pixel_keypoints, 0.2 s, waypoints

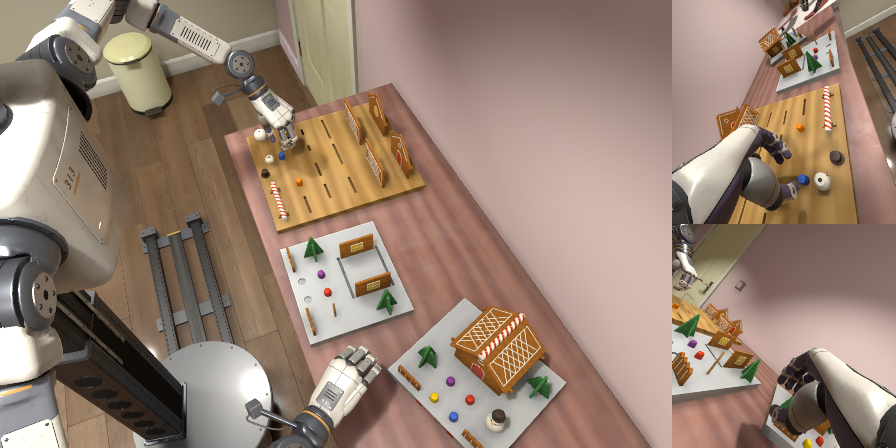R 35 269 988, 43 -3 90, 38 -90 -21, 30, tips 15 24 124, 21 69 126, 4 69 125, -12 70 122, -27 72 109. L -151 -219 1388, 7 59 81, -78 -47 41, 32, tips 15 -23 125, 23 -70 126, 6 -71 125, -10 -40 66, -22 -39 60. Base. Camera 1070, -7 -58 -81

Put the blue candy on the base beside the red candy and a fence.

R490739500513727501524690499t500499500i500499500r500501500l500500500 L436334516438379514450388516t500500500i500500500m500500500r500499499l500500500 B500500500
